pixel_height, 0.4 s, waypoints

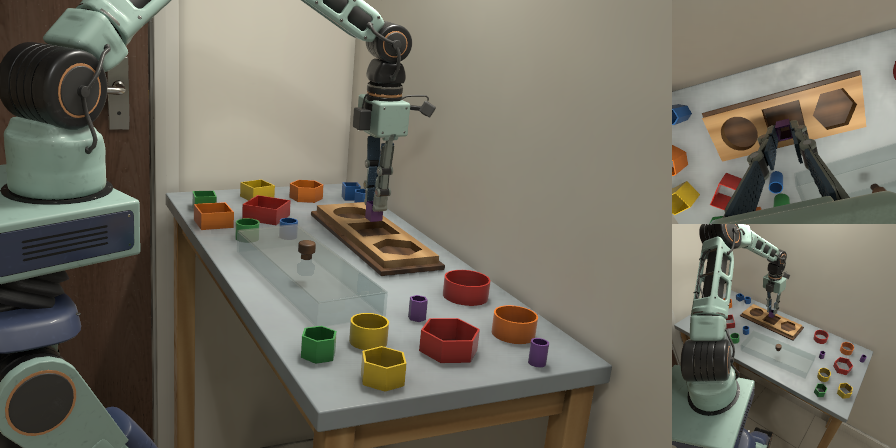R 99 435 1482, 0 100 0, 38 0 -93, 23. Base. Camera 522, 2 31 95, 100 -6 0

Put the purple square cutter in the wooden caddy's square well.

R375205069500500500498 B500500500
